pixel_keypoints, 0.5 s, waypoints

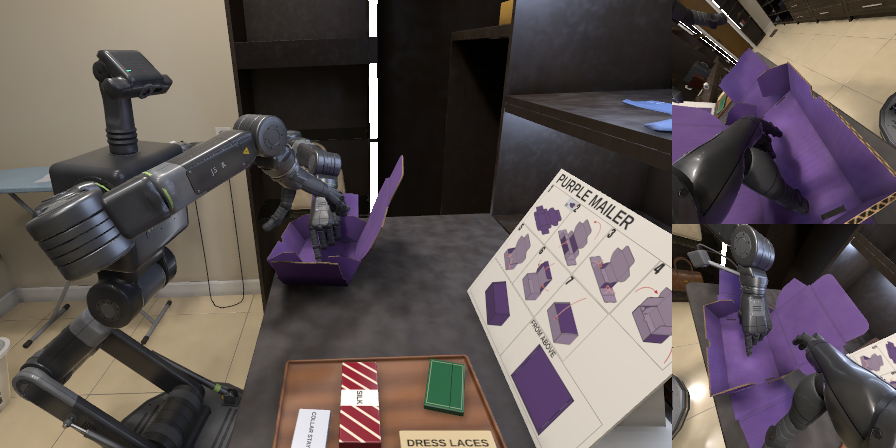R -67 0 857, -6 91 42, 78 -22 58, 96, tips 15 -37 106, 21 130 107, 4 130 108, -13 131 105, -30 123 86. L -32 68 1060, 13 92 37, 13 -39 91, 70, tips 15 13 123, 16 -101 125, 6 -44 75, -10 -40 66, -21 -39 60. Base. Camera 484, -4 -92 -39

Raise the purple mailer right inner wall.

R454429528435519549488501504t500501501i500500500m500499500r500500500l499502498 L479481502489533503483557511t500500500i502507501m500499500r500500500l500500500 B500500500
